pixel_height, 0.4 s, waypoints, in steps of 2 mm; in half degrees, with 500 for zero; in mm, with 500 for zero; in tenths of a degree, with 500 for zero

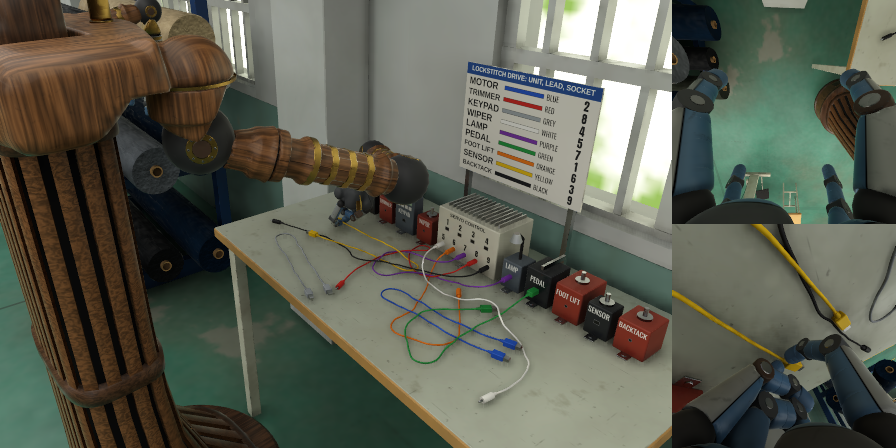R 4 816 1625, -33 90 28, -68 -43 59, 0, tips 0 33 125, 14 0 167, -1 -29 69, -14 0 167. L -581 478 1861, 0 100 0, 99 0 -14, 195, tips 0 110 179, 110 0 179, 0 -110 179, -110 0 179. Base. Camera 1640, -1 45 89, 100 2 0

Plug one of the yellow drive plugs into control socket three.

R341208435511500513500t500501498i485500489m501503491r515500489 L161100581 B500500500
